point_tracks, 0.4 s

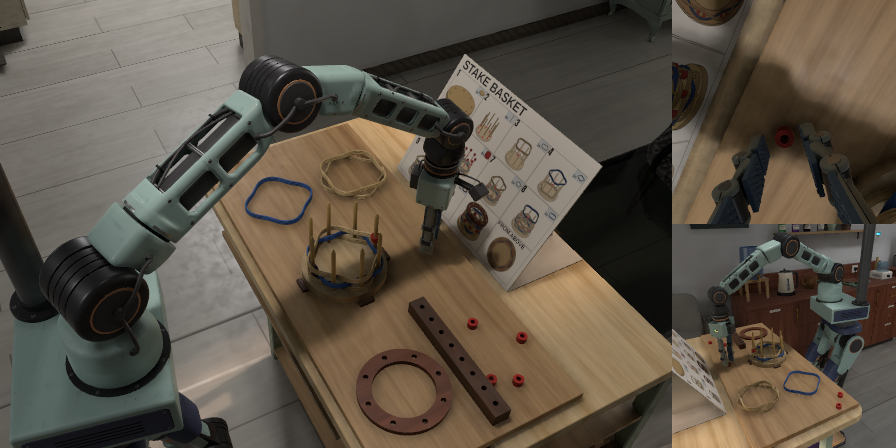R 188 26 1385, -1 71 71, -36 66 -66, 34. Base. Camera 1874, 0 -71 -70
0: (436.0, 191.6, 1.300)
1: (432.5, 227.0, 1.403)
2: (425.4, 245.0, 1.367)
base: (0.000, 0.000, 0.000)

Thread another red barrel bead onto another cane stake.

0: (435.4, 196.3, 1.308)
1: (431.9, 231.2, 1.411)
2: (424.8, 249.2, 1.376)
